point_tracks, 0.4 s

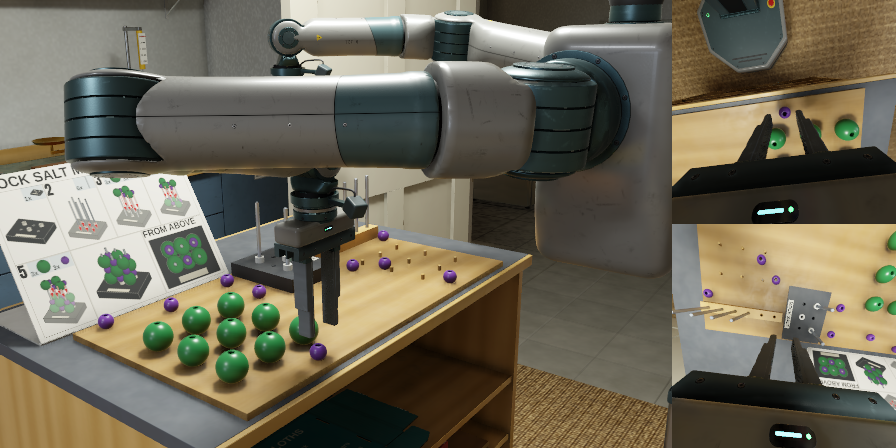R -93 -117 1429, 1 96 28, -63 22 -75, 29. L -26 148 1047, 2 96 28, -63 23 -75, 44. Base. Camera 502, -2 -96 -27
0: (288.1, 107.6, 1.396)
1: (297.9, 164.4, 1.447)
2: (281.9, 168.2, 1.411)
10: (315.3, 245.5, 1.014)
11: (303.9, 328.4, 1.023)
12: (331.2, 314.2, 1.071)
base: (0.000, 0.000, 0.000)

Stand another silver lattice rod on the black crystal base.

0: (324.6, 112.7, 1.471)
1: (333.0, 166.5, 1.522)
2: (318.7, 170.3, 1.485)
10: (315.2, 245.7, 1.014)
11: (303.8, 328.6, 1.023)
12: (331.1, 314.4, 1.071)
